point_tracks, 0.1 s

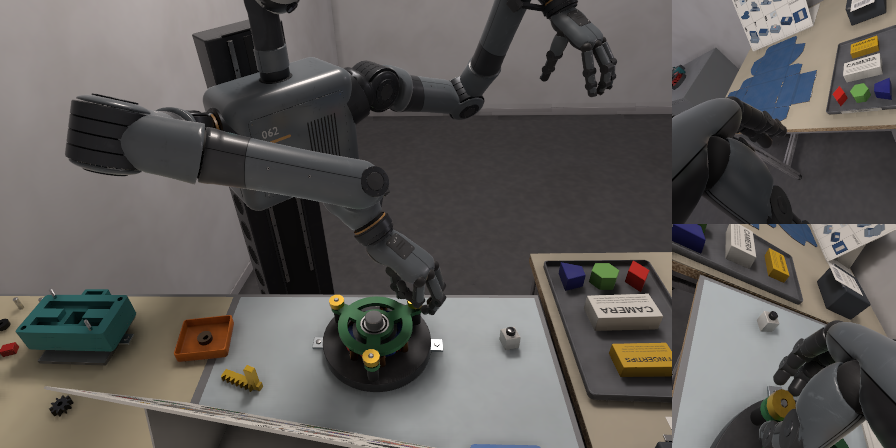R 135 126 802, 12 81 58, 80 27 -54, 36, tips 17 20 123, 26 73 124, 6 73 124, -13 40 66. L 479 -291 957, 12 80 58, -53 -45 72, 96, tips 17 13 122, 29 -106 123, 6 -107 125, -18 -107 121. Base. Camera 663, -12 -80 -58
0: (412.3, 241.4, 0.733)
1: (399.6, 290.5, 0.817)
2: (428.6, 302.0, 0.787)
3: (0.017, 0.020, 0.123)
4: (0.026, 0.073, 0.124)
5: (0.006, 0.073, 0.124)
6: (-0.013, 0.040, 0.066)
10: (580.2, 18.7, 0.887)
11: (544.9, 74.5, 0.999)
12: (595.5, 87.5, 0.915)
13: (0.017, 0.013, 0.122)
14: (0.029, -0.106, 0.123)
15: (0.006, -0.107, 0.125)
16: (-0.018, -0.107, 0.121)
base: (0.000, 0.000, 0.000)

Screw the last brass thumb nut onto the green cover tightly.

0: (411.9, 242.4, 0.730)
1: (398.9, 293.5, 0.812)
2: (430.4, 300.8, 0.788)
4: (0.026, 0.074, 0.124)
10: (580.5, 18.8, 0.887)
11: (545.1, 74.7, 0.999)
12: (595.7, 87.6, 0.915)
